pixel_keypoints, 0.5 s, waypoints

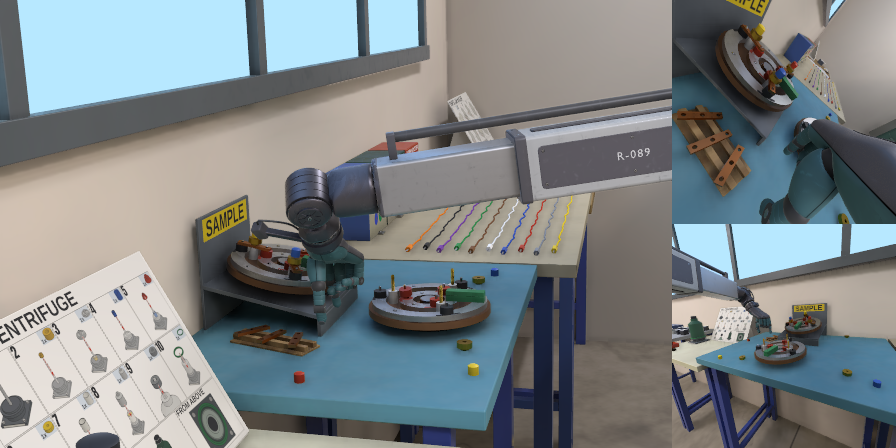R -10 134 1519, 5 98 21, 30 -22 93, 40, tips 15 7 122, 15 88 122, 7 36 87, -9 32 78, -18 32 70. Base. Camera 1369, -4 -98 -21

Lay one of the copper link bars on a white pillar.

R455530511454647509462628513t500496500i500503500m499500499r500500499l500500501 B500500500
